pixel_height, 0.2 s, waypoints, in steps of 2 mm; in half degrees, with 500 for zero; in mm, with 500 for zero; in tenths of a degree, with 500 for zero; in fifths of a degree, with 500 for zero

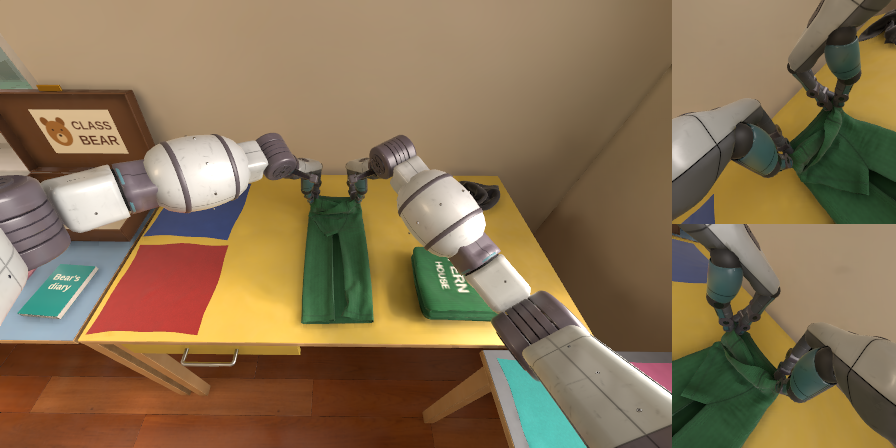R 66 597 660, -1 100 4, -37 -4 93, 0, tips 21 46 154, 32 64 155, 5 62 155. L -76 597 659, 2 100 3, -37 4 -93, 0, tips 21 -47 154, 31 -64 156, 5 -60 154. Base. Head 0 48. Camera 1423, 0 74 67, 100 0 0

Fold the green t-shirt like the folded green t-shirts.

R357201423496500498500t504536484i496476489m501489494 L310201423496501502500t505464484i497527488m502510495 B500500500 E501500
